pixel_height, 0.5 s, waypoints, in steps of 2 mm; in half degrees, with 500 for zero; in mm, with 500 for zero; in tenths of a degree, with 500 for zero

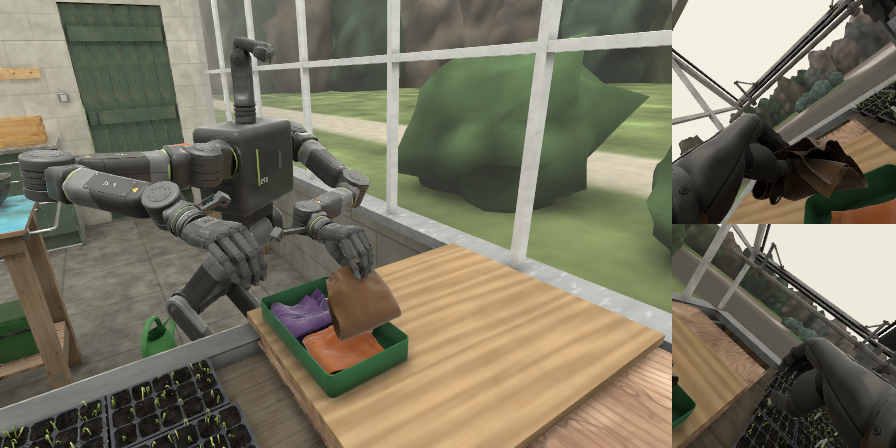R -155 321 593, 46 82 -34, 65 -57 -50, 30, tips 15 24 124, 21 69 126, 4 69 126, -12 70 122, -27 72 109. L 29 402 750, 43 71 -56, -43 71 56, 1, tips 15 -35 126, 22 -51 126, 4 -51 128, -13 -47 122, -28 -49 109. Base. Camera 1379, -1 36 93, 100 4 0

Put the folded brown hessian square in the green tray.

R251277529500499500499t500500500i500500500m500500500r500500500l500500500 L350277487500500500499t502479493i498510497m501509496r500499500l500500500 B500500500
